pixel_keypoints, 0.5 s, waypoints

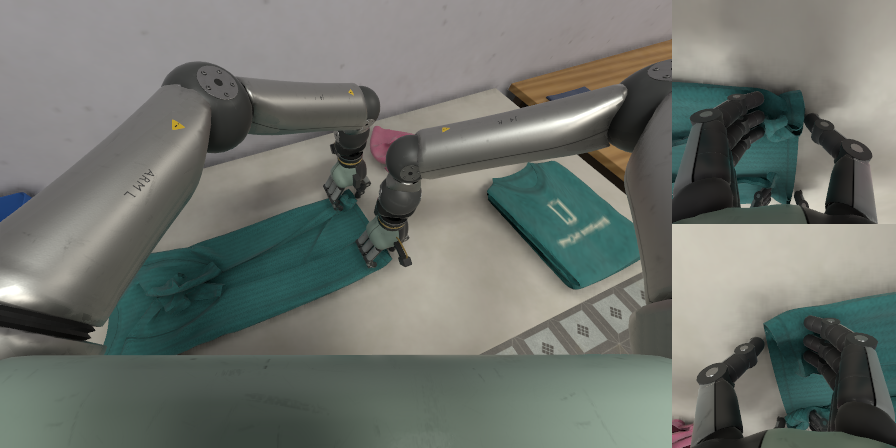R 115 69 698, 0 53 85, -93 32 -20, 46, tips 0 -33 145, 23 31 147, 0 31 147, -23 31 147. L 33 -76 786, 0 53 85, 93 -32 21, 46, tips 0 33 145, 23 -31 147, 0 -30 146, -23 -31 146. Base. Head 0 58. Camera 650, 0 -53 -85

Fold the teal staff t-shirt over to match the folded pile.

R551504508556534507530549505t500500500i500501500m500501500r500501500 L512418510522456510499467508t500500500i500499500m500499500r500499500 B500500500
